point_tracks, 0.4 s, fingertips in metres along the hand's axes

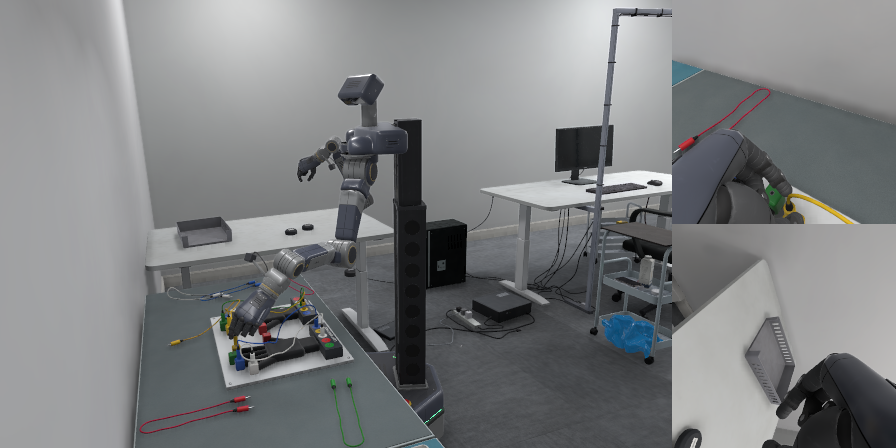R -150 -216 2365, -17 60 79, -95 11 -29, 11, tips 16 28 125, 15 65 126, 6 43 74, -10 41 66, -21 39 60. L -275 296 1333, -45 80 40, 36 -25 90, 6, tips 15 -32 124, 15 -63 126, 7 -43 71, -10 -40 63, -21 -39 57. Base. Camera 1451, -4 -97 -25
0: (307.2, 161.2, 2.270)
1: (307.2, 178.1, 2.369)
2: (301.0, 178.7, 2.360)
3 thumb: (0.016, 0.028, 0.125)
4 index: (0.015, 0.065, 0.126)
5 middle: (0.006, 0.043, 0.074)
6 ring: (-0.010, 0.041, 0.066)
7 little: (-0.021, 0.039, 0.060)
10: (251.1, 298.9, 1.285)
11: (237.1, 329.3, 1.345)
12: (231.9, 333.6, 1.321)
13 thumb: (0.015, -0.032, 0.124)
14 index: (0.015, -0.063, 0.126)
15 middle: (0.007, -0.043, 0.071)
16 ring: (-0.010, -0.040, 0.063)
17 little: (-0.021, -0.039, 0.057)
base: (0.000, 0.000, 0.000)

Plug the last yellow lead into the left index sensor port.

0: (307.2, 161.2, 2.270)
1: (307.2, 178.1, 2.369)
2: (301.1, 178.7, 2.360)
5 middle: (0.006, 0.043, 0.075)
10: (251.2, 299.5, 1.286)
11: (237.2, 329.8, 1.345)
12: (232.0, 334.1, 1.322)
15 middle: (0.007, -0.043, 0.074)
16 ring: (-0.010, -0.040, 0.066)
17 little: (-0.021, -0.039, 0.060)
